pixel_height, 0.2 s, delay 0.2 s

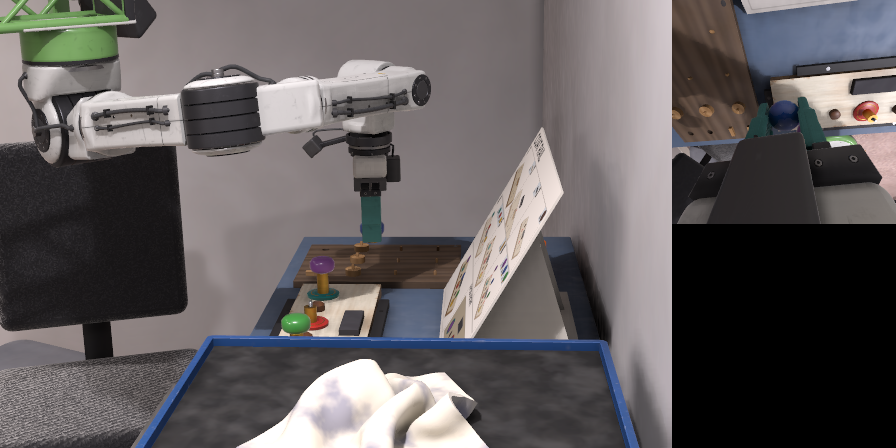R 40 457 1665, 1 100 1, -4 1 -100, 36. Base. Camera 572, -1 26 97, 100 3 0

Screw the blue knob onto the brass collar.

R339246115500493500466 B500500500
